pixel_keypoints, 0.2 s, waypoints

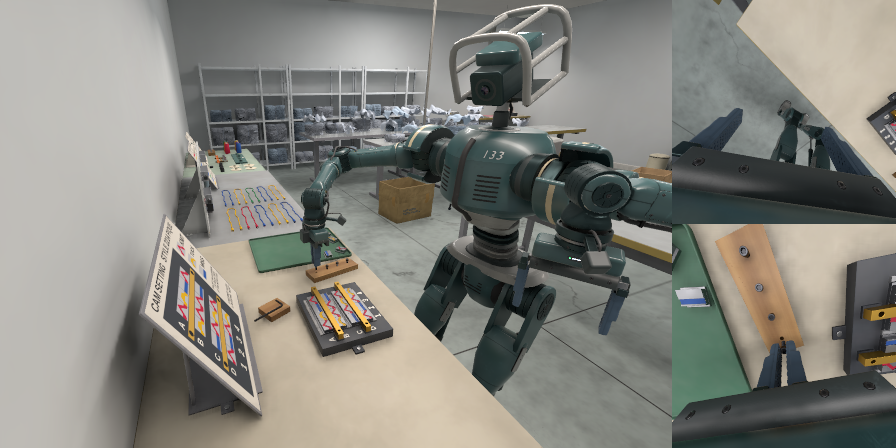R -64 118 1060, 1 92 38, 42 35 -84, 9. L 366 143 546, 0 93 38, -80 -23 55, 110. Base. Camera 574, 0 -92 -38

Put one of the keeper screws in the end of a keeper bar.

R478495461478547459481551467 L740530500 B500500500
